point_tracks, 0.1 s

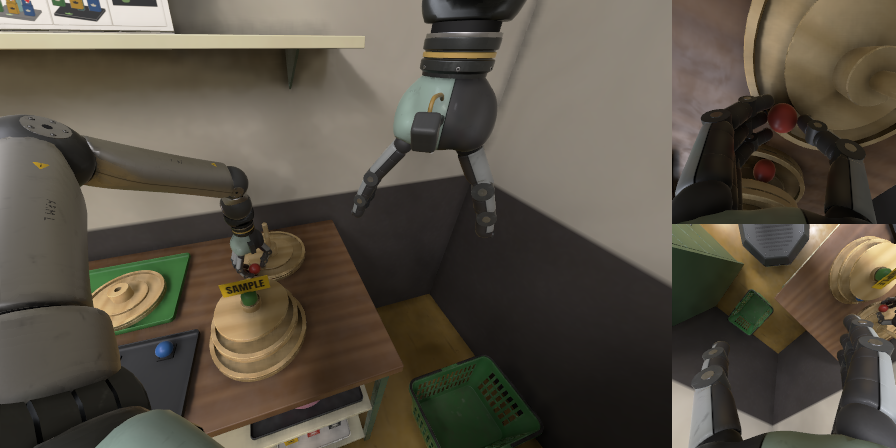R 106 -17 304, 0 80 60, -91 -25 33, 126, tips 0 -75 145, 23 74 147, 0 74 147, -23 74 147. L -257 135 762, 0 79 61, 81 -35 46, 34, tips 0 25 145, 23 -20 146, 0 -27 147, -23 -20 146. Base. Camera 606, 0 -80 -60
0: (444.4, 105.0, 0.232)
1: (483.3, 223.5, 0.279)
2: (363.7, 197.0, 0.328)
3: (0.000, -0.075, 0.145)
4: (0.023, 0.074, 0.147)
5: (0.000, 0.074, 0.147)
6: (-0.023, 0.074, 0.147)
10: (245.2, 236.9, 0.689)
11: (262.0, 262.0, 0.775)
12: (245.4, 269.5, 0.750)
13: (0.000, 0.025, 0.145)
14: (0.023, -0.020, 0.146)
15: (0.000, -0.027, 0.147)
16: (-0.023, -0.020, 0.146)
base: (0.000, 0.000, 0.000)

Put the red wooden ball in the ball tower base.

0: (444.6, 105.1, 0.232)
1: (483.4, 223.6, 0.279)
2: (363.8, 197.0, 0.328)
10: (244.3, 234.0, 0.683)
11: (261.6, 259.4, 0.769)
12: (244.2, 267.2, 0.743)
13: (0.000, 0.026, 0.145)
14: (0.023, -0.022, 0.146)
15: (0.000, -0.028, 0.147)
16: (-0.023, -0.022, 0.146)
